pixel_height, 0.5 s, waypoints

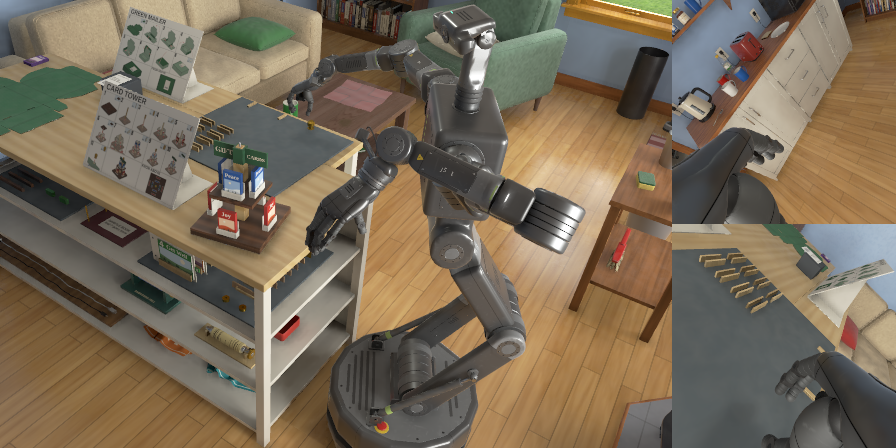R -60 1068 2101, 0 100 -1, -92 0 40, 43, tips 15 18 125, 24 76 126, 6 76 125, -10 40 66, -22 39 60. L 54 767 973, 0 100 0, 89 0 45, 96, tips 15 12 123, 21 -106 124, 4 -106 125, -13 -107 122, -28 -104 102. Base. Camera 1183, 4 60 80, 100 -7 0

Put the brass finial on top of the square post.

R311113070501523500499t500500500i500500500r500500500l500500500 L336235416 B500500500
